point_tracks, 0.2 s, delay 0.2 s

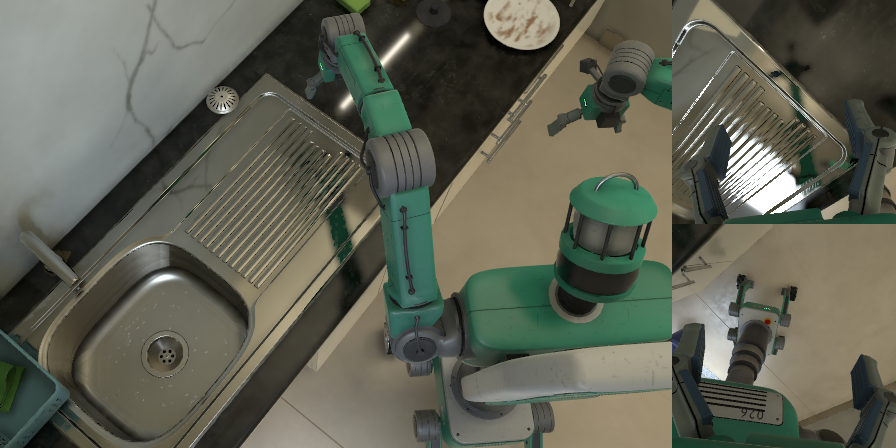R 506 -192 1430, -4 37 93, 100 -6 6, 116. L -5 -303 1555, -9 29 95, 95 -26 17, 97. Base. Camera 2353, 4 -37 -93
0: (605.4, 97.6, 1.319)
1: (549.7, 131.0, 1.425)
2: (614.4, 127.8, 1.434)
10: (337.8, 59.2, 1.441)
11: (357.4, 81.1, 1.565)
12: (307.4, 92.8, 1.545)
base: (0.000, 0.000, 0.000)

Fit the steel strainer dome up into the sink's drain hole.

0: (605.2, 97.5, 1.319)
1: (549.5, 130.9, 1.426)
2: (614.2, 127.7, 1.434)
10: (294.2, 62.7, 1.465)
11: (311.3, 76.5, 1.595)
12: (265.6, 96.3, 1.566)
base: (0.000, 0.000, -0.001)
